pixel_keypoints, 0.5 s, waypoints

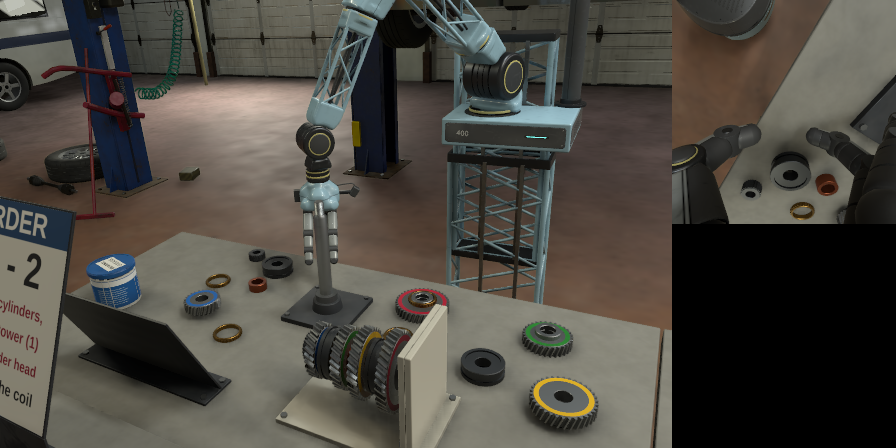R -33 49 1507, 7 92 40, -2 40 -92, 54, tips 0 -40 162, 30 125 157, 0 37 164, -30 124 157. Base. Camera 1628, -7 -92 -40

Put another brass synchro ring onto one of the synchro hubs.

R417480485431535480414551492t500500500i500499500m500500500r500500500 B500500500
